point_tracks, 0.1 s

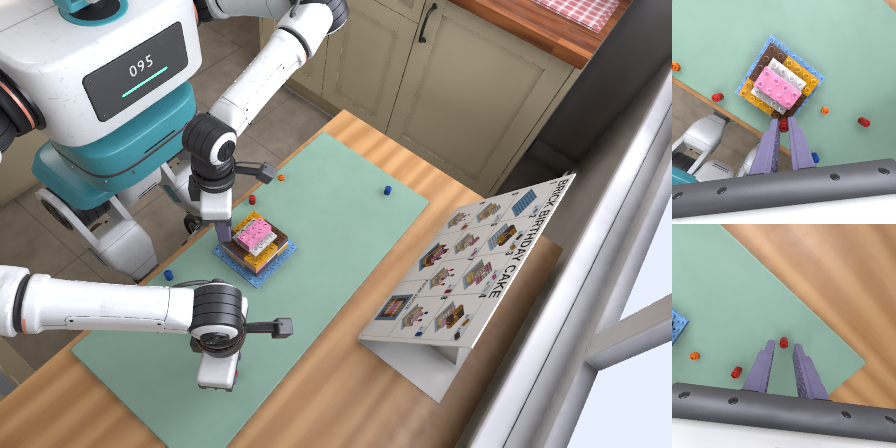R -181 247 781, -12 53 84, -8 84 -54, 30. L -217 13 882, -12 53 84, 11 85 -52, 14. Base. Camera 866, 12 -53 -84
0: (224.4, 344.9, 0.681)
1: (233.1, 351.8, 0.795)
2: (227.3, 380.7, 0.768)
10: (217.6, 193.8, 0.782)
11: (223.4, 237.3, 0.873)
12: (223.8, 222.2, 0.891)
base: (0.000, 0.000, 0.000)

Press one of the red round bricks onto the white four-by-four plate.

0: (224.6, 344.5, 0.681)
1: (233.2, 351.5, 0.795)
2: (227.4, 380.4, 0.768)
10: (218.1, 193.5, 0.782)
11: (224.0, 233.8, 0.877)
12: (224.1, 225.0, 0.887)
